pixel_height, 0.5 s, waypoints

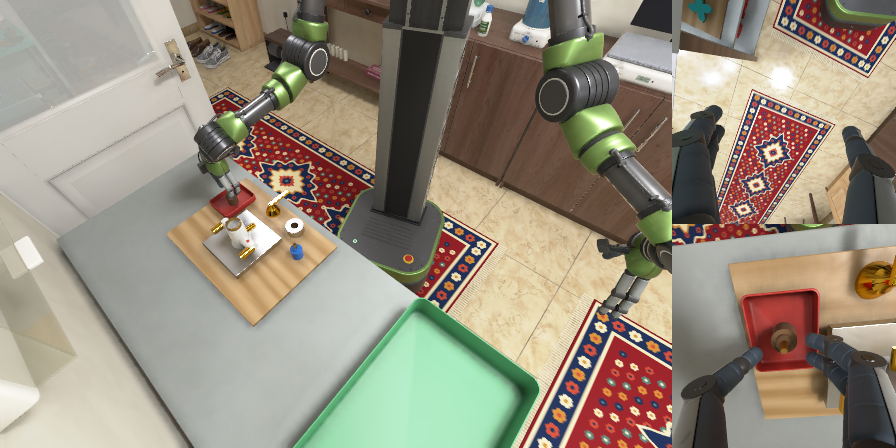R -384 744 704, 0 100 0, 73 0 -68, 47, tips 0 -33 145, 12 31 146, -12 32 147. L 567 688 329, 0 100 0, 41 0 91, 126, tips 0 75 145, 12 -74 147, -12 -74 147. Base. Camera 828, -4 80 60, 100 5 0

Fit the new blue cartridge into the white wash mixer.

R257207116500489500501t500500500i500500500m500500500 L609281139 B500500500
